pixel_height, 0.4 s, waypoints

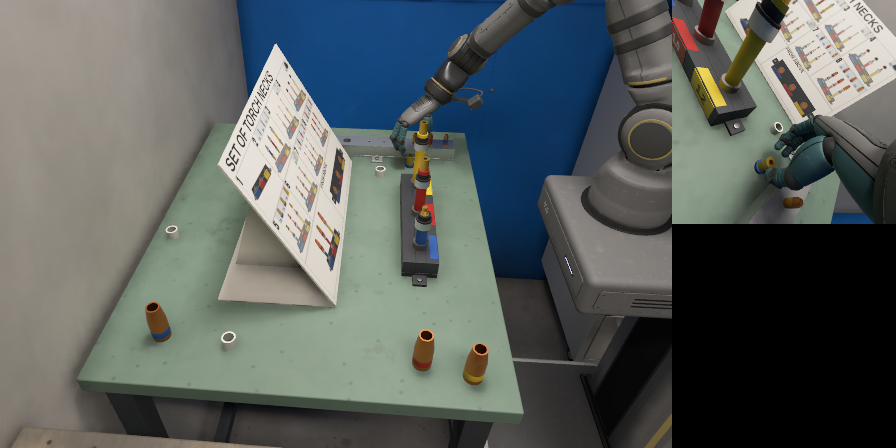R 161 581 948, 0 100 0, -97 0 -26, 26, tips 12 20 105, 20 59 106, 5 59 105. Base. Camera 627, 0 64 77, 100 0 0

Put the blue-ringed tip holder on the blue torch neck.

R410155026500501500501t500499499m500501500 B500500500
